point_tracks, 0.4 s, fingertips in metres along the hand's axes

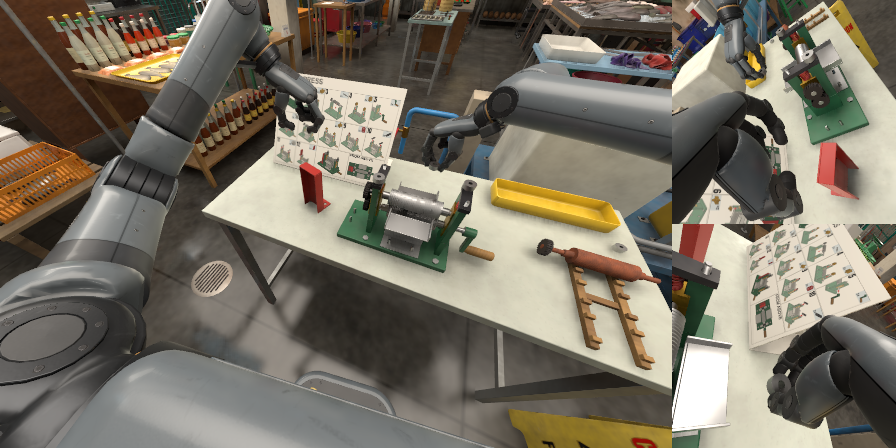R 255 -154 569, 1 64 77, -60 -61 52, 16, tips 16 31 123, 25 65 125, 6 63 124, -14 42 57. L -83 -227 544, 0 65 76, -99 -10 9, 17, tips 17 -23 108, 26 -70 109, 6 -44 75, -13 -40 67. Base. Head 14 50. Camera 1310, 0 -64 -77
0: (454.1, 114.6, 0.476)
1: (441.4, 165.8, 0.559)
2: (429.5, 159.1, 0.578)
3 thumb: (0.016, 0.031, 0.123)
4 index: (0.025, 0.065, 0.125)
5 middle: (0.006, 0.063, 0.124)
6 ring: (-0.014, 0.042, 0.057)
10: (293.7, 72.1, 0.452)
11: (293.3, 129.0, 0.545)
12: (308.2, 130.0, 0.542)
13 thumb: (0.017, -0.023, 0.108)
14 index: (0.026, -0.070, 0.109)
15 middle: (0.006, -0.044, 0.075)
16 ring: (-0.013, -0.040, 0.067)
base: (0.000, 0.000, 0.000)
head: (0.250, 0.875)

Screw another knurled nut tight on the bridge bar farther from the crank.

0: (427.2, 95.8, 0.426)
1: (415.4, 153.0, 0.514)
2: (406.8, 149.9, 0.522)
3 thumb: (0.018, 0.043, 0.119)
4 index: (0.024, 0.056, 0.122)
5 middle: (0.006, 0.058, 0.122)
6 ring: (-0.013, 0.043, 0.056)
10: (293.6, 72.1, 0.452)
11: (293.3, 128.9, 0.545)
12: (308.0, 129.9, 0.542)
13 thumb: (0.017, -0.024, 0.108)
14 index: (0.027, -0.070, 0.109)
15 middle: (0.006, -0.043, 0.074)
